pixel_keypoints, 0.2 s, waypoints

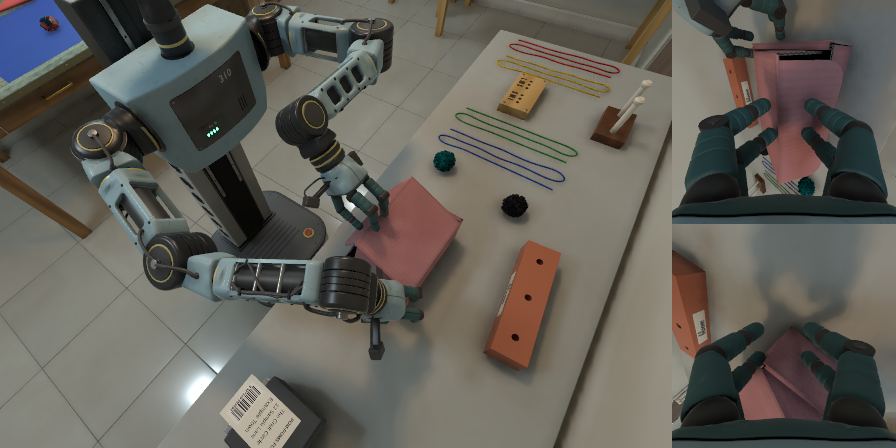R 116 160 626, 47 35 81, -88 17 44, 40, tips 19 -28 131, 19 28 131, -19 28 131, -19 -30 131. L 70 -11 635, 57 71 40, -54 -4 84, 34, tips 19 29 131, 19 -22 131, -19 -16 129, -19 29 131. Base. Camera 688, -7 -51 -86

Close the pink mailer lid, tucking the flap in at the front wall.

R536608503576622500543625504t500500500i500500500m500501500r500505500 L502419498530492496549492487t500498500i500494501m500488502r500499500 B500500500
